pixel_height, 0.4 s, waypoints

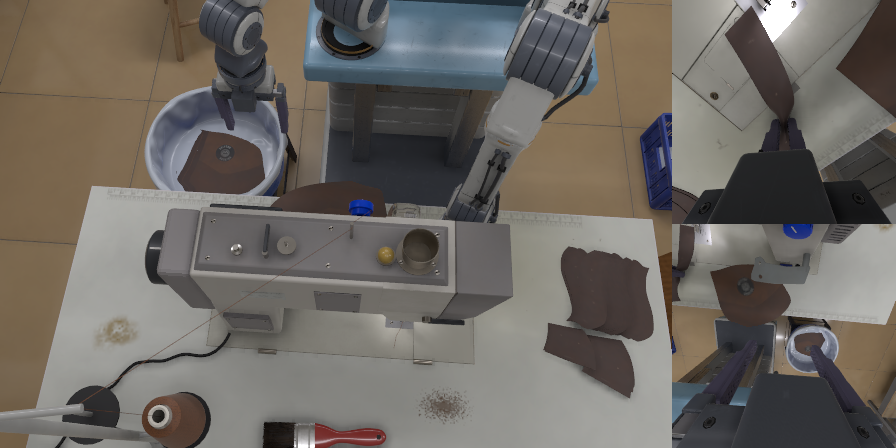R -139 834 517, 0 100 0, -100 0 7, 80. L 215 1110 378, 0 100 0, -75 0 67, 11. Camera 1122, -1 93 37, 100 1 0

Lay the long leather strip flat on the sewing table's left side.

R256123289 L446251029500500500499
